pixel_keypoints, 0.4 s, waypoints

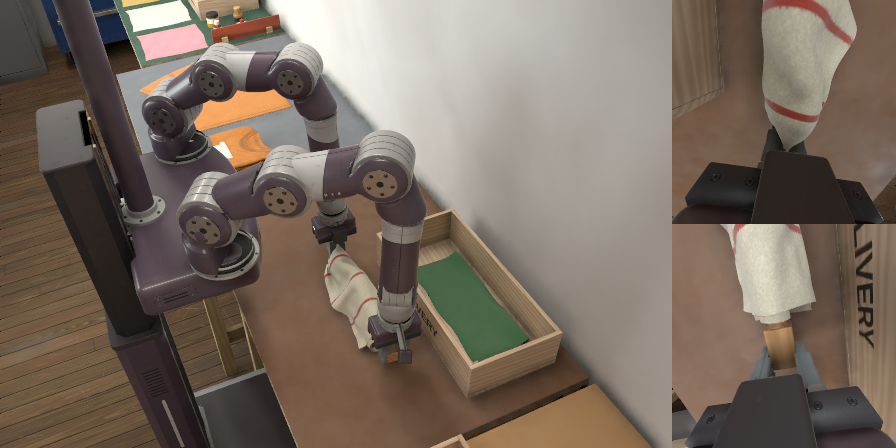R 117 264 1308, 3 66 75, 95 -26 19, 31. L 2 75 1544, 7 74 67, -93 28 -22, 9. Base. Camera 1923, -6 -75 -66

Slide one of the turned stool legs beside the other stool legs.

R552620513542678508560669508 L496486496495543497504540496 B500500500
